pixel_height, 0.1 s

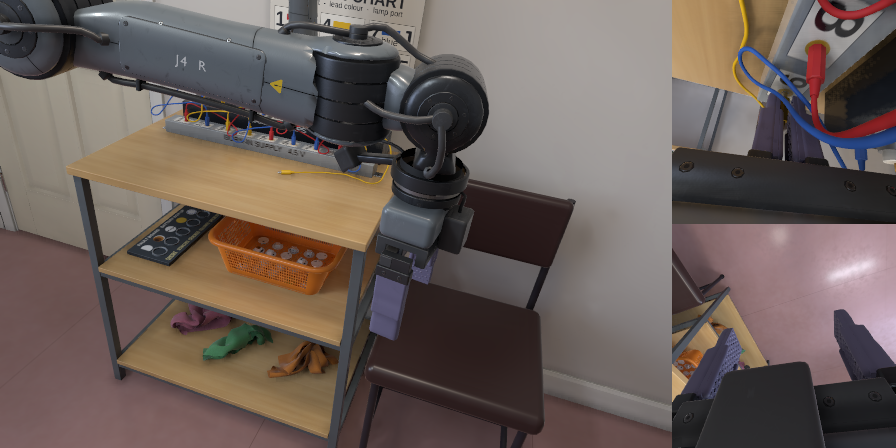R 102 331 407, 0 100 0, -45 0 -89, 94. L 108 500 1196, 59 81 -9, 15 0 99, 10. Base. Camera 564, 5 52 85, 100 -9 0

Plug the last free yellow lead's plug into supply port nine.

R402294233 L356152054501500502491
